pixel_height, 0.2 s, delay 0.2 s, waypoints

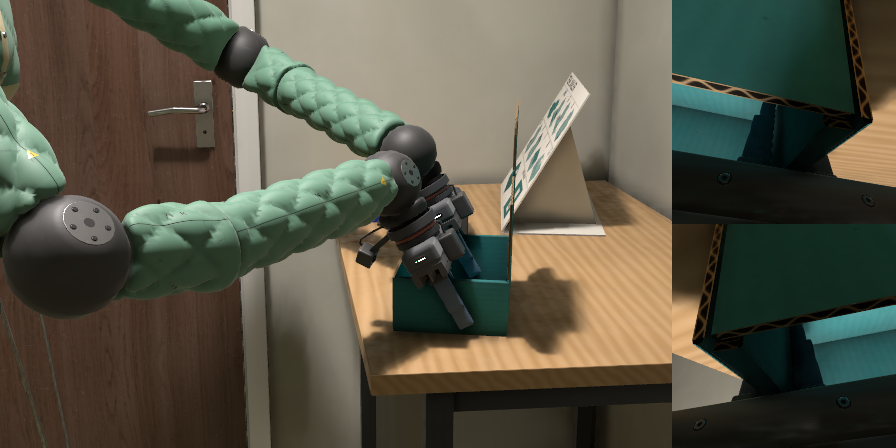R 165 444 1233, 48 87 -10, 19 1 98, 14. L 210 444 1464, 48 87 -9, 19 0 98, 17. Base. Camera 471, 0 25 97, 100 2 0

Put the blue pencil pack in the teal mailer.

R433266096501500499513 L444220097500500500507 B500500500
